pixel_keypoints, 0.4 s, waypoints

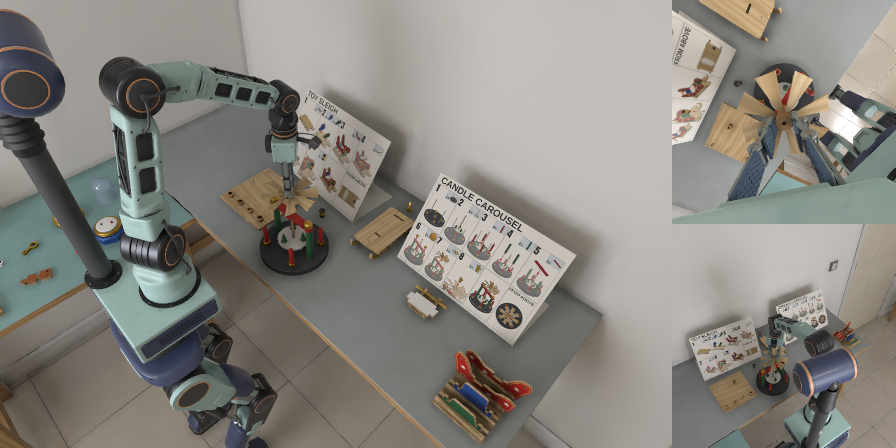R -130 -106 1307, -1 68 73, 0 73 -68, 26. Base. Camera 1148, 0 -69 -73

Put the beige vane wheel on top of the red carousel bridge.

R451400512453444509453457514
